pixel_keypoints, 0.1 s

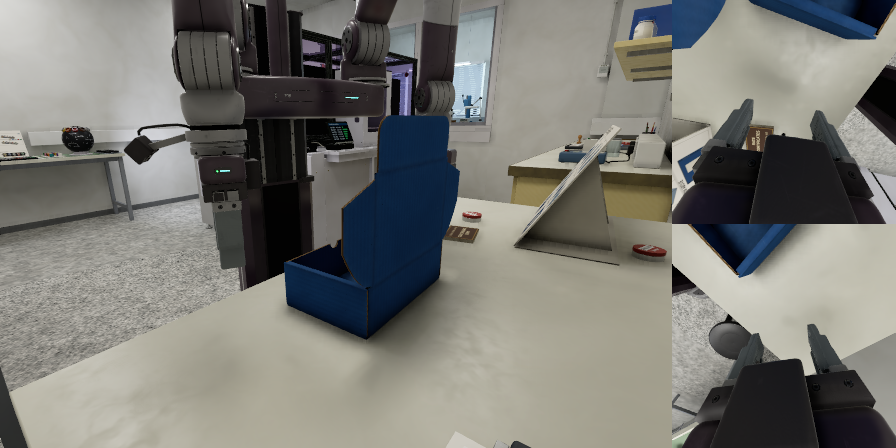R -140 32 456, 2 96 28, 37 25 -90, 64. L 200 -38 752, 1 96 28, -84 -14 53, 83. Base. Camera 283, -2 -96 -28

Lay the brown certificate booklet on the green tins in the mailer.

R384398500391521500397551501 L607392553580467550628475553 B500500500
